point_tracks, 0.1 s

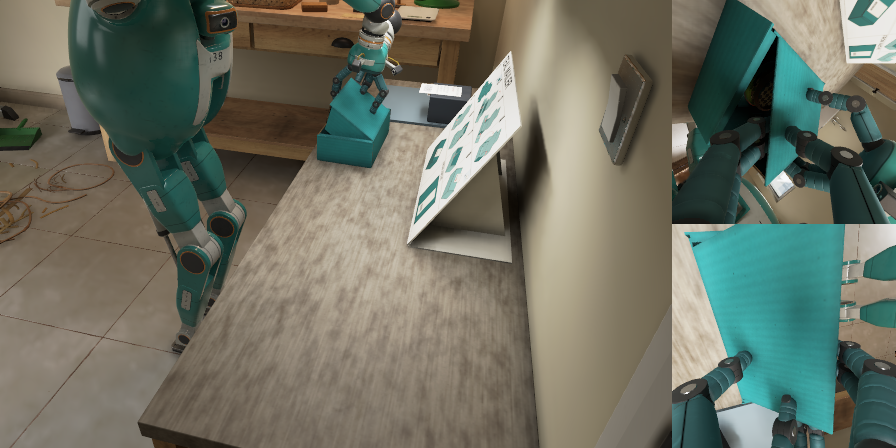R 52 -302 1279, -18 77 61, -92 -34 16, 78, tips 0 -44 145, 12 50 147, -12 52 147. L 67 -341 1319, -32 89 -33, 39 -19 -90, 1, tips 0 9 143, 12 -10 147, -12 -10 145. Base. Camera 1383, 2 -82 -57
0: (366.5, 54.9, 1.206)
1: (374.5, 107.8, 1.271)
2: (337.8, 95.7, 1.287)
3: (0.000, -0.044, 0.145)
4: (0.012, 0.050, 0.147)
5: (-0.012, 0.052, 0.147)
10: (375.0, 53.9, 1.359)
11: (362.8, 88.5, 1.310)
12: (359.2, 92.0, 1.329)
13: (0.000, 0.009, 0.143)
14: (0.012, -0.010, 0.147)
15: (-0.012, -0.010, 0.145)
base: (0.000, 0.000, 0.000)

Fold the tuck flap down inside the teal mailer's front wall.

0: (367.9, 57.2, 1.209)
1: (375.4, 110.0, 1.276)
2: (337.2, 97.1, 1.288)
3: (0.000, -0.049, 0.146)
4: (0.012, 0.050, 0.146)
5: (-0.012, 0.051, 0.147)
10: (374.5, 53.4, 1.356)
11: (361.9, 88.3, 1.308)
12: (358.5, 91.6, 1.326)
13: (0.000, -0.002, 0.140)
14: (0.012, 0.020, 0.127)
15: (-0.012, 0.002, 0.140)
